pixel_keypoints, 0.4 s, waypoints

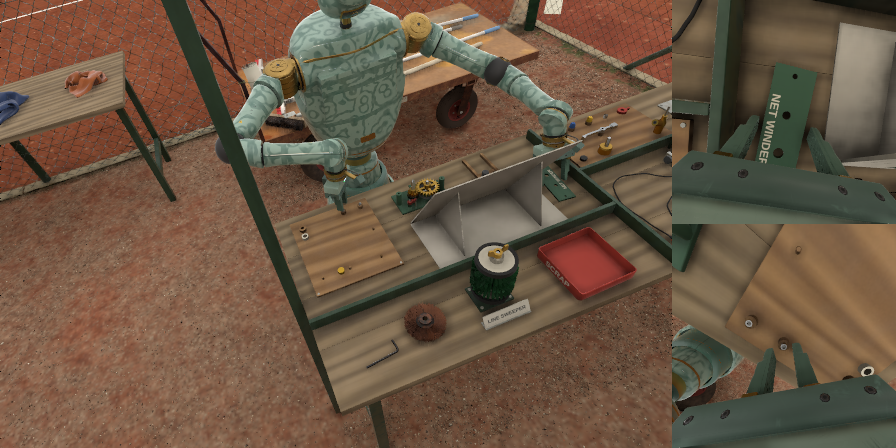R 19 -66 1390, 15 67 73, -35 73 -59, 24. L 693 -144 1382, 20 85 49, -96 26 -5, 68. Base. Camera 1025, -15 -66 -73

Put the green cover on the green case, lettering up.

R500426500 L715379501704436501723427500 B500500500
